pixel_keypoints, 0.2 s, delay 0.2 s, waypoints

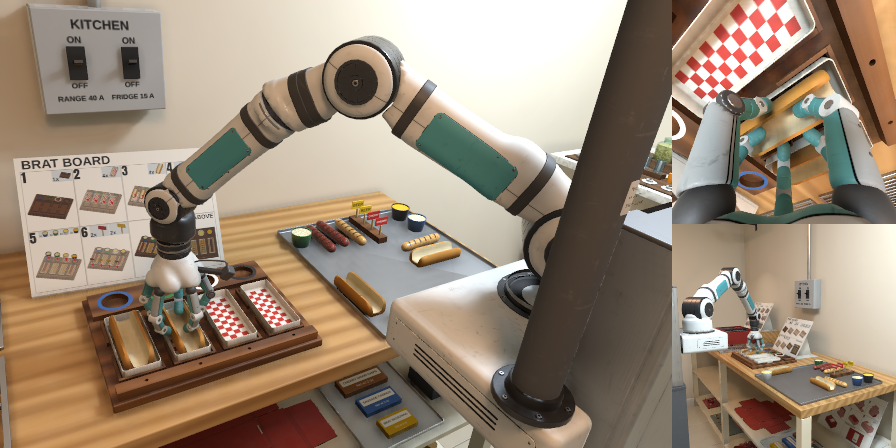R -307 184 997, -9 89 44, -84 16 -51, 53, tips 0 -36 147, 29 -9 145, 20 27 146, -20 27 146, -30 -10 146. Base. Camera 688, 9 -89 -44

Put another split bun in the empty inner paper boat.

R339562500364631503320649498t500494500i508497501m503505501r496505500l493498501 B500500500
